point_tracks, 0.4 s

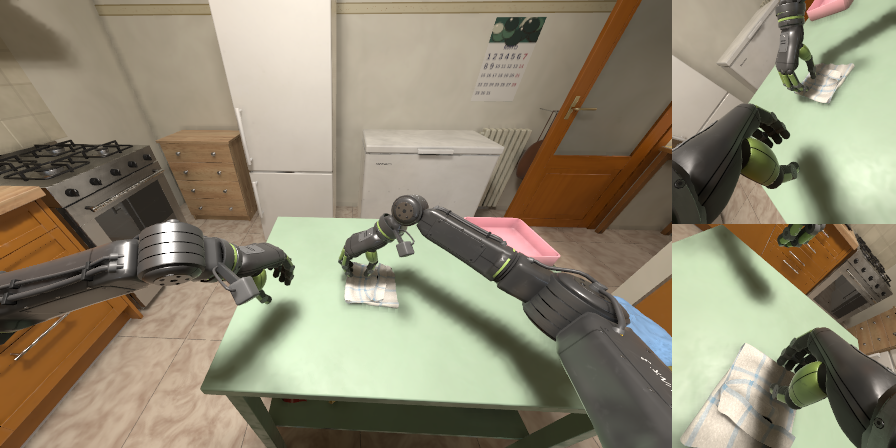R 60 130 604, 2 81 59, -99 -5 11, 27, tips 15 26 125, 21 68 125, 4 68 126, -13 69 121, -27 71 109. L -123 133 462, 5 77 64, -55 56 -62, 36, tips 15 -21 124, 21 -72 125, 4 -73 125, -13 -73 121, -28 -75 109. Base. Camera 1309, 0 -81 -58
0: (359.4, 236.8, 0.533)
1: (366.3, 271.7, 0.601)
2: (348.7, 270.4, 0.606)
3: (0.015, 0.026, 0.125)
4: (0.021, 0.068, 0.125)
5: (0.004, 0.068, 0.126)
6: (-0.013, 0.069, 0.121)
7: (-0.027, 0.071, 0.109)
10: (260.0, 246.6, 0.386)
11: (265.3, 297.7, 0.445)
12: (284.8, 277.6, 0.480)
13: (0.015, -0.021, 0.124)
14: (0.021, -0.072, 0.125)
15: (0.004, -0.073, 0.125)
16: (-0.013, -0.073, 0.121)
17: (-0.028, -0.075, 0.109)
base: (0.000, 0.000, 0.000)

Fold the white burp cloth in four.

0: (358.8, 240.0, 0.539)
1: (365.7, 274.3, 0.607)
2: (348.2, 272.9, 0.612)
3: (0.015, 0.025, 0.124)
4: (0.021, 0.067, 0.125)
6: (-0.012, 0.068, 0.121)
10: (260.0, 246.6, 0.386)
11: (265.2, 297.7, 0.445)
12: (284.7, 277.6, 0.480)
14: (0.022, -0.073, 0.126)
